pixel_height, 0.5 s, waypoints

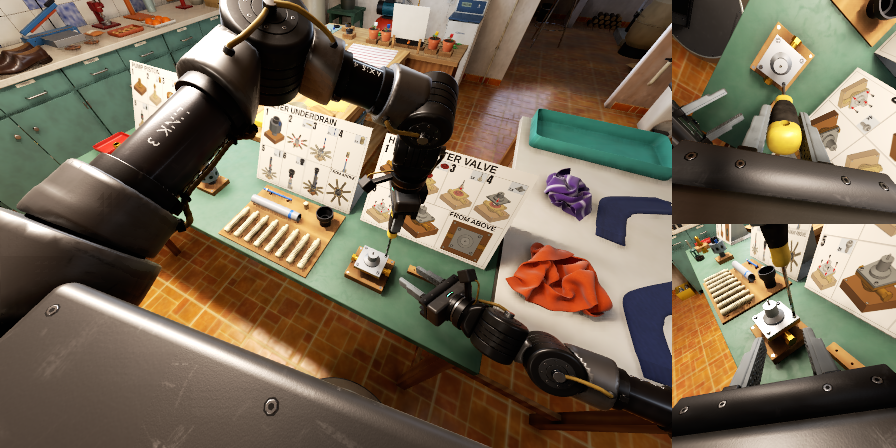R 189 573 282, -50 42 75, 83 0 55, 46. L 142 474 381, 0 100 0, 6 0 100, 33. Base. Camera 706, 0 79 62, 100 0 0

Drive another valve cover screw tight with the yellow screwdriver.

R412276132500500500500 L395219229500633500468 B500500500
